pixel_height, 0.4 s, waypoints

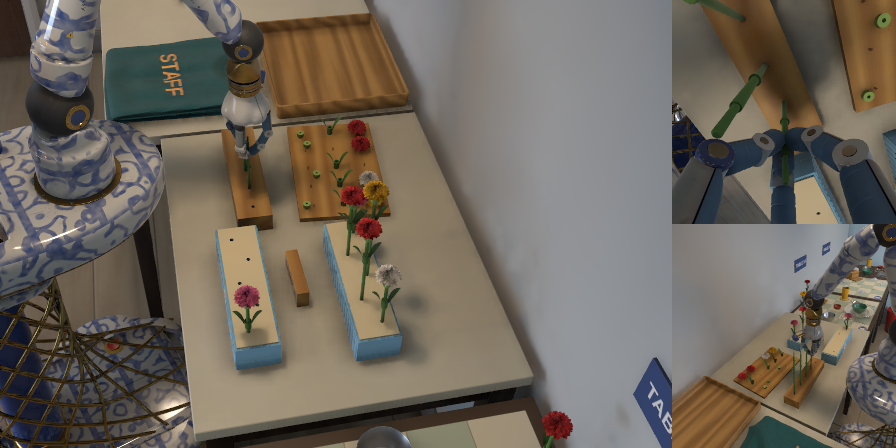R -128 1080 1244, 0 100 0, 73 0 -68, 1, tips 0 -8 146, 8 4 146, -7 3 146. Base. Camera 1225, 3 72 70, 100 -4 0

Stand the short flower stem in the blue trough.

R244138183500500500499t500511494i484491490m516492489 B500500500
